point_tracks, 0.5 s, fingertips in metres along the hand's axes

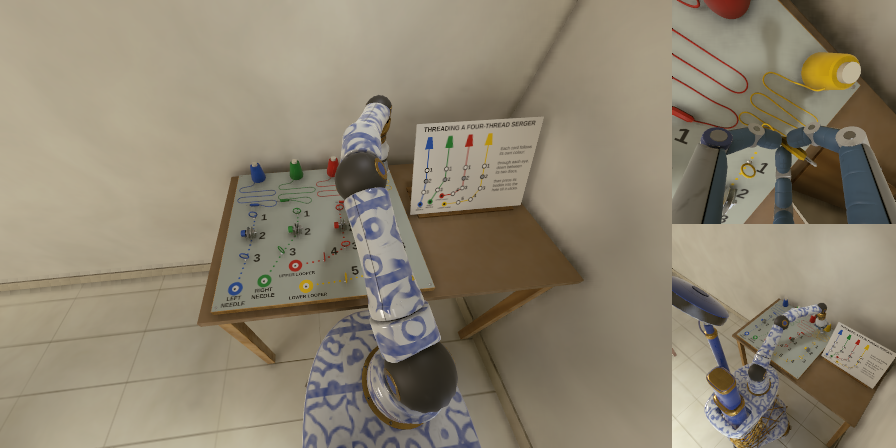R 138 -191 886, 8 49 87, 97 -24 4, 9, tips 0 -12 131, 12 5 132, -12 6 132. Base. Head -7 51. Camera 1429, 0 -62 -78
0: (374.6, 145.6, 0.782)
1: (368.9, 171.7, 0.886)
2: (376.5, 169.9, 0.887)
3 thumb: (0.000, -0.012, 0.131)
4 index: (0.012, 0.005, 0.132)
5 middle: (-0.012, 0.006, 0.132)
base: (0.000, 0.000, 0.000)
head: (-0.115, 0.897)

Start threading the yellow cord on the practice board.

0: (376.3, 147.0, 0.783)
1: (368.4, 171.5, 0.889)
2: (375.8, 172.1, 0.887)
4 index: (0.010, 0.005, 0.131)
5 middle: (-0.010, 0.006, 0.131)
